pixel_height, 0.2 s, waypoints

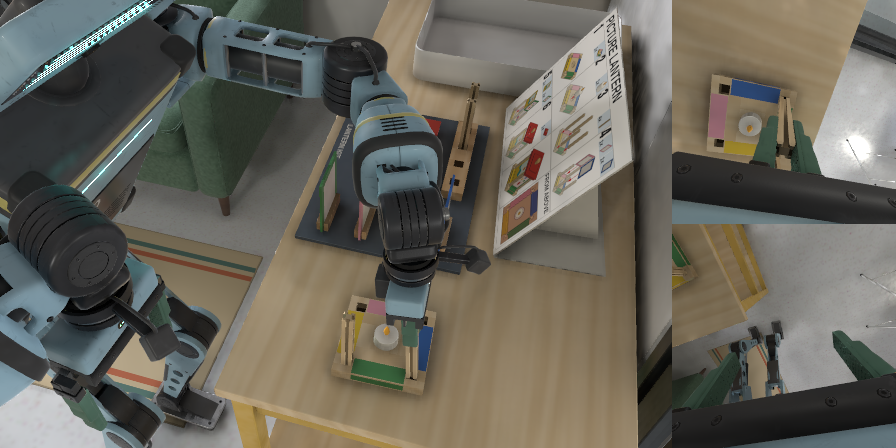R -215 613 340, 0 100 0, -39 0 -92, 110. L 107 786 494, 8 99 -13, -24 -11 -96, 15. Base. Camera 904, 0 75 66, 100 0 0

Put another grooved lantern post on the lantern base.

R128368292 L412334116506500504485 B500500500
